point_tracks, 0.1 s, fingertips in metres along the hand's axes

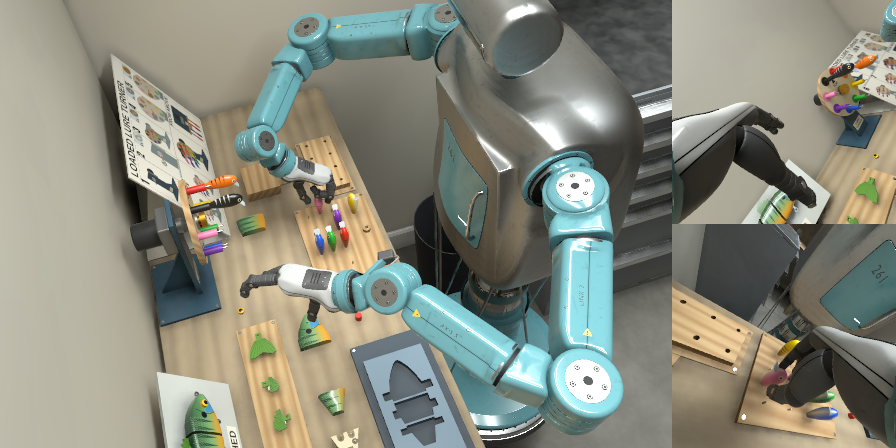R -41 -56 1484, 8 62 78, 100 -4 -7, 17, tips 15 24 124, 15 69 126, 7 44 74. L -90 128 1084, -44 48 76, 87 44 23, 96, tips 15 12 123, 21 -106 124, 4 -106 125. Base. Camera 1182, -8 -62 -78
0: (311.1, 161.1, 1.390)
1: (308.6, 198.2, 1.485)
2: (324.9, 197.6, 1.483)
3 thumb: (0.015, 0.024, 0.124)
4 index: (0.015, 0.069, 0.126)
5 middle: (0.007, 0.044, 0.074)
10: (310.0, 269.9, 0.992)
11: (311.2, 315.0, 1.097)
12: (248.3, 286.1, 1.071)
13 thumb: (0.015, 0.012, 0.123)
14 index: (0.021, -0.106, 0.124)
15 middle: (0.004, -0.106, 0.125)
base: (0.000, 0.000, 0.000)

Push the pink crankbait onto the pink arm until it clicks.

0: (311.1, 161.0, 1.390)
1: (310.2, 198.1, 1.485)
2: (323.3, 197.6, 1.483)
3 thumb: (0.015, 0.028, 0.124)
4 index: (0.015, 0.062, 0.125)
5 middle: (0.007, 0.044, 0.075)
10: (309.9, 270.0, 0.992)
11: (311.2, 315.1, 1.097)
12: (248.3, 286.2, 1.071)
